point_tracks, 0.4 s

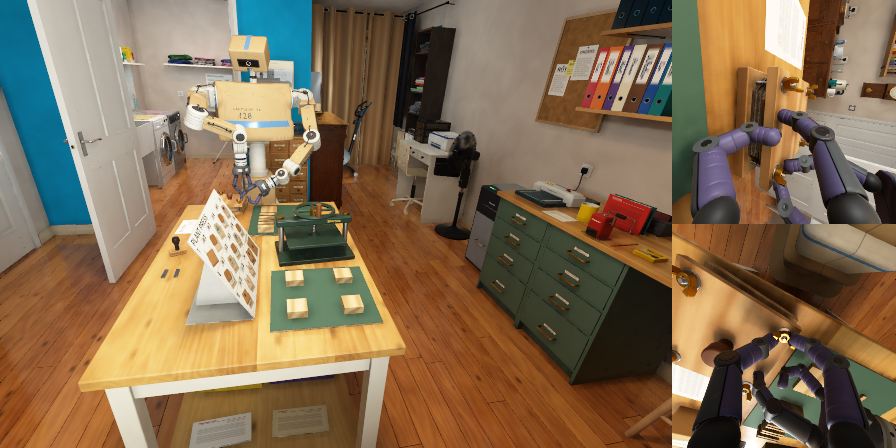R -493 -171 1721, -5 91 42, 82 -20 54, 11, tips 0 -14 146, 0 14 147. L -478 -128 1657, -84 51 -18, -35 -77 -54, 0, tips 0 0 146, 0 -11 108. Base. Camera 1464, 5 -91 -41
0: (240.5, 168.6, 1.671)
1: (239.3, 191.2, 1.712)
2: (245.0, 190.3, 1.729)
3: (0.000, -0.014, 0.146)
4: (0.000, 0.014, 0.147)
10: (262.2, 186.5, 1.678)
11: (240.5, 196.4, 1.652)
12: (242.5, 199.6, 1.663)
13: (0.000, 0.000, 0.146)
14: (0.000, -0.011, 0.108)
base: (0.000, 0.000, 0.000)

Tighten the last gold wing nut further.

0: (240.6, 168.6, 1.671)
1: (240.5, 190.9, 1.716)
2: (244.2, 190.5, 1.726)
3: (0.000, -0.007, 0.143)
4: (0.000, 0.005, 0.144)
10: (262.6, 187.8, 1.684)
11: (241.3, 198.2, 1.659)
12: (243.3, 201.3, 1.670)
13: (0.000, -0.018, 0.134)
14: (0.000, -0.011, 0.109)
